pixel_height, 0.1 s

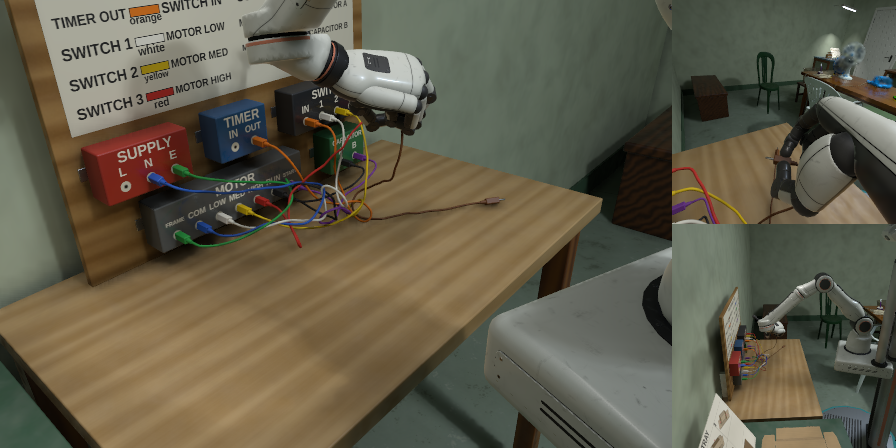R 97 312 923, 20 84 51, 98 -22 -2, 0, tips 24 52 154, 27 79 157, 10 64 89, -15 61 79, -31 60 72. Base. Camera 497, -2 48 88, 100 4 0

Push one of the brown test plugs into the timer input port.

R375125190500482497500t503519490i503481488m500500500r500500500l500500499 B500500500
